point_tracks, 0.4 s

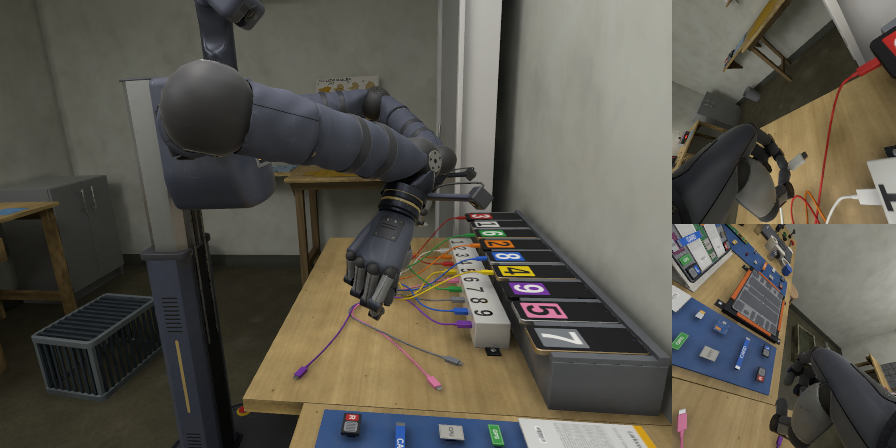R 62 123 593, -12 93 35, -43 27 -86, 9, tips 18 30 106, 18 64 107, 6 43 74, -10 40 66, -22 39 60. L 219 7 1184, -14 97 22, 26 25 -93, 0, tips 17 -38 108, 19 -52 109, 7 -45 63, -10 -43 56, -22 -42 51. Base. Camera 432, -5 -96 -28
0: (394.1, 231.8, 0.551)
1: (382.9, 306.1, 0.605)
2: (376.0, 315.4, 0.581)
3: (0.018, 0.030, 0.106)
4: (0.018, 0.064, 0.107)
5: (0.006, 0.043, 0.074)
6: (-0.010, 0.040, 0.066)
7: (-0.022, 0.039, 0.060)
10: (421.2, 183.0, 1.158)
11: (415.0, 226.3, 1.175)
12: (411.9, 224.5, 1.194)
13: (0.017, -0.038, 0.108)
14: (0.019, -0.052, 0.109)
15: (0.007, -0.045, 0.063)
16: (-0.010, -0.043, 0.056)
17: (-0.022, -0.042, 0.051)
base: (0.000, 0.000, 0.000)

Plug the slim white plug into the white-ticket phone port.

0: (394.2, 231.9, 0.550)
1: (383.0, 306.2, 0.605)
2: (376.1, 315.5, 0.581)
3: (0.017, 0.030, 0.107)
4: (0.018, 0.065, 0.107)
7: (-0.021, 0.039, 0.060)
10: (444.1, 183.3, 1.159)
11: (435.4, 225.7, 1.184)
12: (434.5, 223.7, 1.203)
13: (0.022, -0.065, 0.086)
14: (0.026, -0.026, 0.086)
15: (0.007, -0.045, 0.062)
16: (-0.011, -0.043, 0.055)
17: (-0.022, -0.042, 0.050)
